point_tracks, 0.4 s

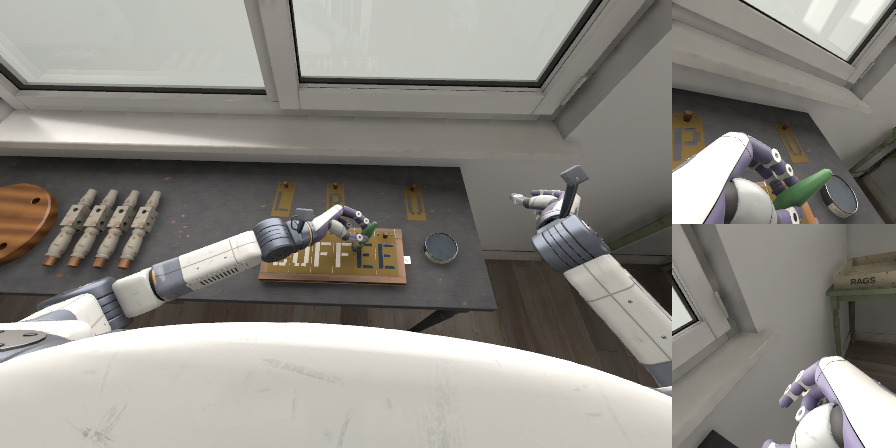R 431 -65 593, -15 -33 93, 98 -17 10, 21, tips 15 22 124, 15 72 125, 6 43 74, -10 40 66, -22 39 60. L 68 20 640, 88 39 27, -18 80 -57, 15, tips 15 -31 125, 24 -60 126, 6 -61 125, -10 -43 56, -22 -42 51. Base. Head 4 60. Camera 1439, 0 -50 -87
0: (579.9, 209.6, 0.481)
1: (517.5, 195.8, 0.591)
2: (534.1, 193.0, 0.595)
3: (0.015, 0.022, 0.124)
4: (0.015, 0.072, 0.125)
5: (0.006, 0.043, 0.074)
6: (-0.010, 0.040, 0.066)
7: (-0.022, 0.039, 0.060)
10: (319.0, 211.2, 0.607)
11: (362.3, 237.1, 0.630)
12: (364.0, 225.4, 0.649)
13: (0.015, -0.031, 0.125)
14: (0.024, -0.060, 0.126)
15: (0.006, -0.061, 0.125)
16: (-0.010, -0.043, 0.056)
17: (-0.022, -0.042, 0.051)
base: (0.000, 0.000, 0.000)
head: (0.071, 1.048)

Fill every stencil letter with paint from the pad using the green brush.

0: (579.5, 209.6, 0.482)
1: (517.4, 195.8, 0.591)
2: (533.8, 193.0, 0.595)
3: (0.015, 0.021, 0.124)
4: (0.015, 0.073, 0.125)
5: (0.006, 0.043, 0.075)
7: (-0.021, 0.039, 0.059)
10: (313.9, 207.6, 0.606)
11: (357.7, 231.4, 0.633)
12: (358.8, 224.6, 0.645)
13: (0.017, -0.052, 0.118)
14: (0.022, -0.049, 0.122)
15: (0.006, -0.053, 0.121)
17: (-0.021, -0.041, 0.052)
